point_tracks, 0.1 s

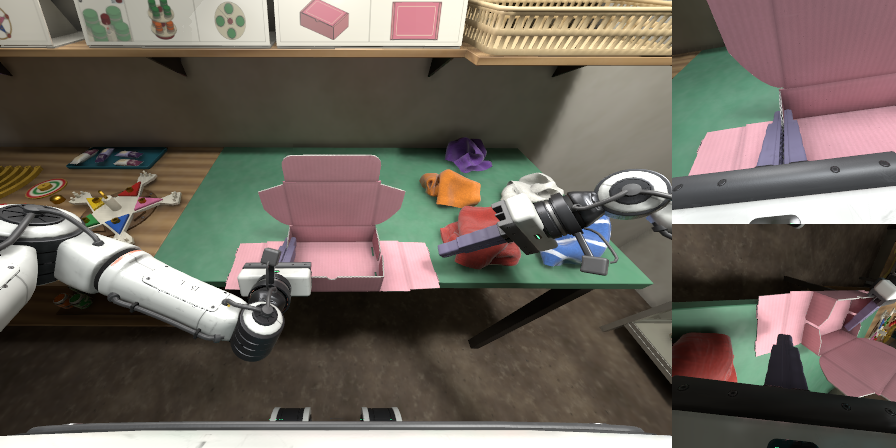R 236 56 482, -64 37 68, -76 -42 -49, 0. L -113 49 557, -1 -40 92, 100 -1 0, 2. Base. Head 0 49. Camera 1280, 0 -66 -75
0: (509.6, 229.8, 0.400)
1: (447.0, 250.9, 0.486)
2: (442.1, 247.5, 0.477)
10: (278.7, 271.4, 0.447)
11: (294.0, 242.5, 0.557)
12: (285.0, 242.6, 0.557)
base: (0.000, 0.000, 0.000)
head: (-0.001, 0.848)

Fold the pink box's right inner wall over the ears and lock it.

0: (521.5, 237.4, 0.418)
1: (459.2, 256.8, 0.504)
2: (454.7, 253.5, 0.494)
10: (278.9, 271.3, 0.447)
11: (293.7, 242.4, 0.557)
12: (285.5, 242.5, 0.557)
